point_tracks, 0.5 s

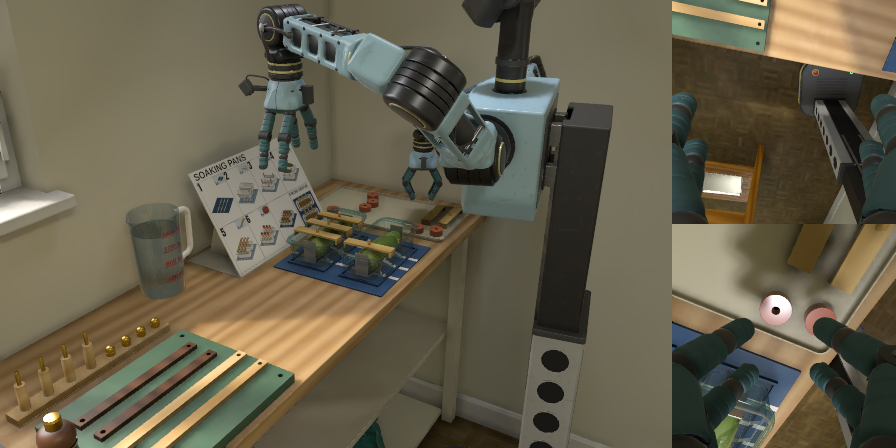R 251 -90 1895, 2 91 40, 100 2 -9, 38, tips 18 -27 131, 19 27 131, -19 27 131, -19 -27 131. L -84 -130 1170, 2 91 41, 38 -39 84, 112, tips 19 66 131, 19 -66 131, -19 -66 131, -19 66 131. Base. Camera 824, -2 -91 -41
0: (422.2, 153.2, 1.847)
1: (410.7, 192.3, 1.898)
2: (430.8, 192.6, 1.893)
3: (0.018, -0.027, 0.131)
4: (0.019, 0.027, 0.131)
5: (-0.019, 0.027, 0.131)
6: (-0.019, -0.027, 0.131)
10: (285.3, 84.6, 1.121)
11: (304.0, 140.8, 1.225)
12: (271.9, 162.1, 1.115)
13: (0.019, 0.066, 0.131)
14: (0.019, -0.066, 0.131)
15: (-0.019, -0.066, 0.131)
16: (-0.019, 0.066, 0.131)
base: (0.000, 0.000, 0.000)

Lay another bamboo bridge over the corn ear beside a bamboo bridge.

0: (434.8, 150.4, 1.938)
1: (424.3, 186.6, 1.999)
2: (442.3, 189.3, 1.974)
10: (285.4, 84.6, 1.121)
11: (304.1, 140.8, 1.225)
12: (271.9, 162.0, 1.115)
